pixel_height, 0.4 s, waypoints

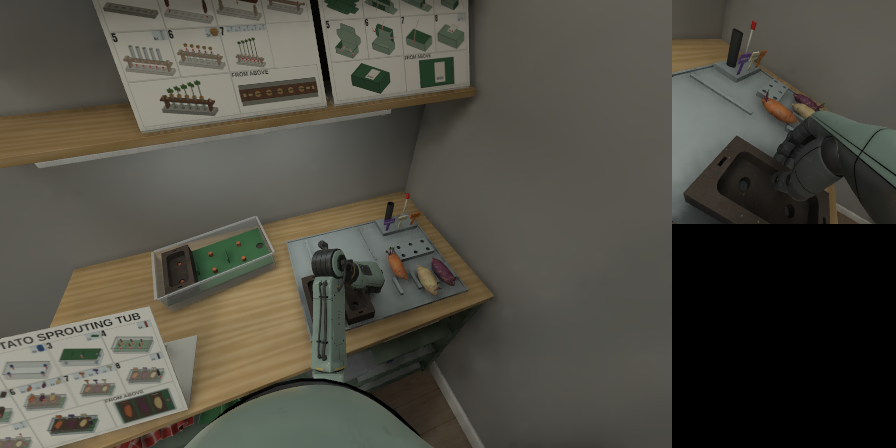R 86 745 448, -4 100 8, 95 1 31, 10, tips 20 41 149, 31 70 150, 8 71 150, -13 48 79. Base. Camera 798, 0 71 70, 100 0 0

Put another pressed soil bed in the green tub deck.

R361284059500500500490t504536484i496480492m499483492r500500494 B500500500
